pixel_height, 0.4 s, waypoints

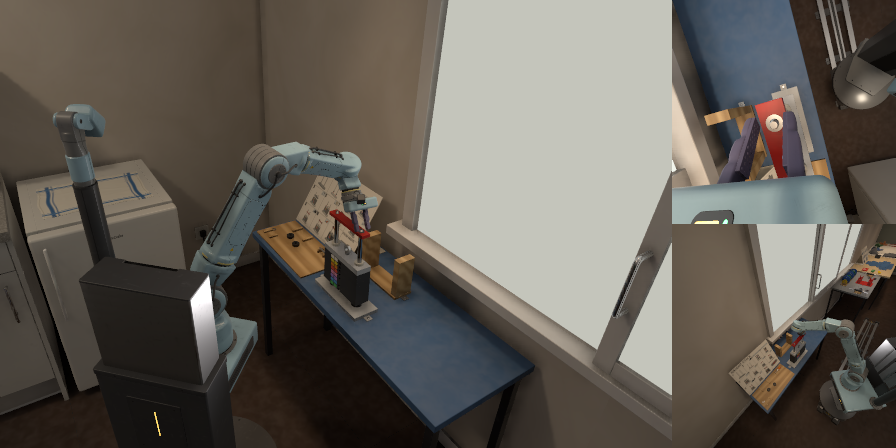R 95 779 1316, 23 85 -48, -88 -3 -47, 28. Base. Camera 1108, 2 50 86, 100 -3 0

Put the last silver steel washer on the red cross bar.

R357225334500500500500 B500500500
